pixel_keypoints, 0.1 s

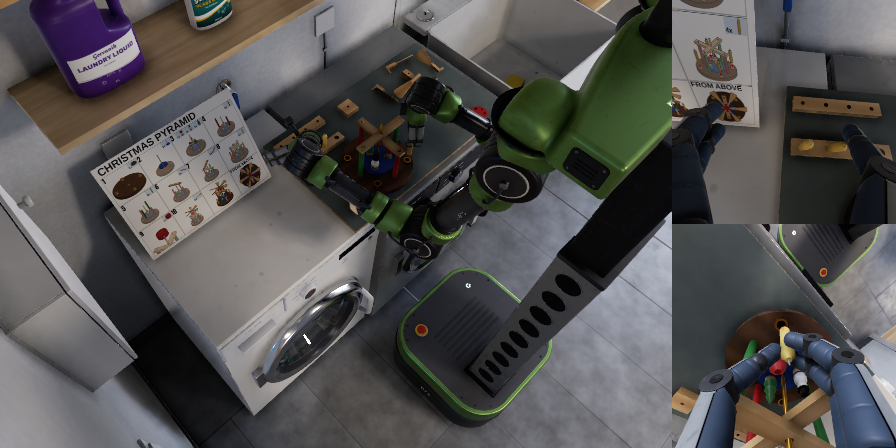R 217 -242 1559, -1 58 81, 6 81 -58, 2, tips 0 -10 145, 12 9 146, -12 10 146. L -138 -219 1529, -49 -9 87, 73 -58 36, 120, tips 0 69 146, 12 -68 147, -12 -68 146. Base. Camera 2198, 1 -51 -86

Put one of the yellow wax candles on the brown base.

R579327501573371499574376502t500505498i500497499m500494498 L469380500470362501430404499t500499500i500500500m500500500 B500500500
